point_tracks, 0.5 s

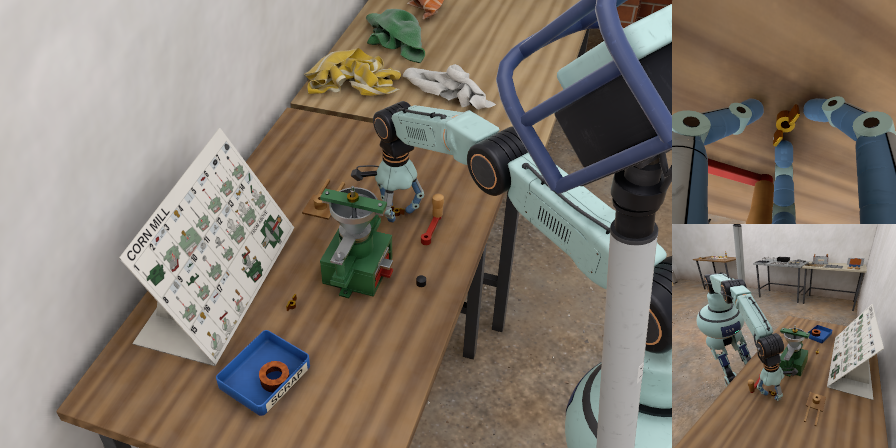R 143 -35 1894, 6 74 67, 44 -63 64, 41, tips 0 -29 146, 24 14 147, -25 15 147. Base. Camera 2075, -6 -74 -67
0: (395.0, 168.5, 1.813)
1: (390.5, 216.2, 1.874)
2: (400.5, 200.2, 1.913)
3: (0.000, -0.029, 0.146)
4: (0.024, 0.014, 0.147)
5: (-0.025, 0.015, 0.147)
base: (0.000, 0.000, 0.000)

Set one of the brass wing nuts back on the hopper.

0: (395.0, 169.2, 1.814)
1: (391.2, 215.5, 1.878)
2: (399.7, 201.9, 1.912)
3: (0.000, -0.024, 0.146)
4: (0.020, 0.012, 0.146)
5: (-0.021, 0.013, 0.146)
